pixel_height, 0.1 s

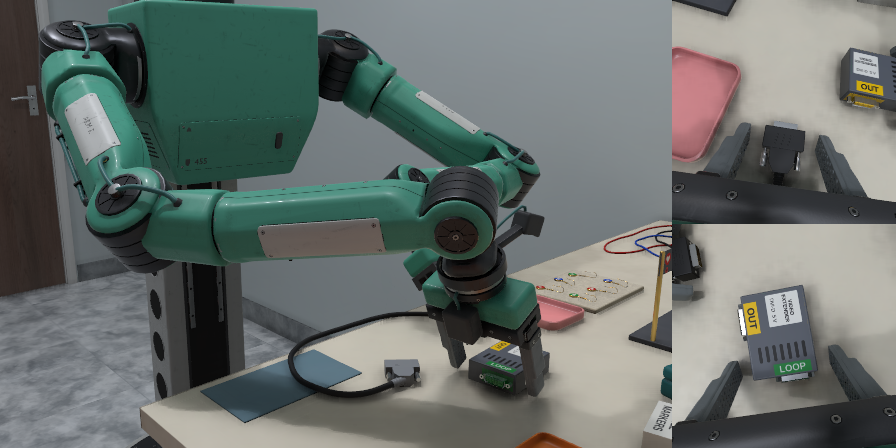R 174 324 665, 27 92 28, 71 0 -70, 88. L 196 329 825, 50 74 -45, -67 0 -74, 66. Camera 346, 0 23 97, 100 1 0

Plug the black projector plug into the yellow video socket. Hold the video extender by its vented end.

R493367022500500500500 L481319016500500500500
